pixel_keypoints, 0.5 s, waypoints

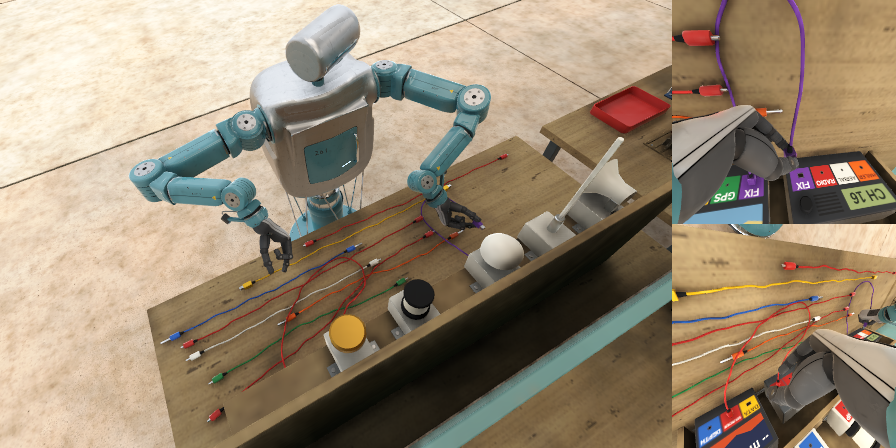R -157 119 941, 9 99 -9, 76 -1 65, 13, tips 15 27 125, 15 67 125, 6 43 74. L 432 -6 1086, 94 31 -17, 9 -67 -74, 2, tips 15 -35 124, 16 -59 125, 7 -45 63. Base. Camera 995, -7 -58 -81

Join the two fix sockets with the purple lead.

R438498500437565503446563497t500500500i500500500m500500500 L621502509661518501659521496t501486495i502514495m500500500 B500500500
